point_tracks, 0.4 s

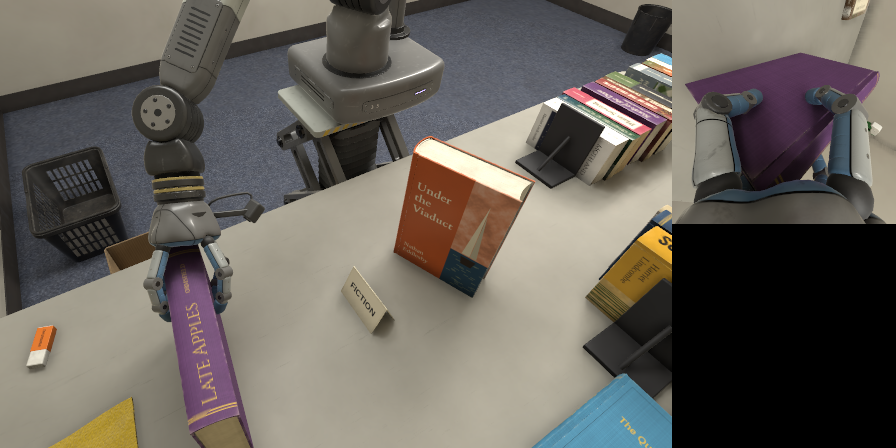R -178 99 504, 10 99 7, -44 11 -89, 62, tips 0 -39 122, 39 0 123, 0 37 123, -36 0 121. Camera 579, 2 -66 -75
0: (180.6, 206.3, 0.496)
1: (215.9, 292.9, 0.541)
2: (166.4, 311.6, 0.468)
3: (0.000, -0.039, 0.122)
4: (0.039, 0.000, 0.123)
5: (0.000, 0.037, 0.123)
6: (-0.036, 0.000, 0.121)

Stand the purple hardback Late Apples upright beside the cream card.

0: (216.3, 183.4, 0.524)
1: (239.8, 269.5, 0.562)
2: (201.5, 279.4, 0.506)
3: (0.000, -0.007, 0.109)
4: (-0.006, 0.001, 0.098)
5: (0.002, -0.007, 0.097)
6: (0.004, 0.001, 0.102)
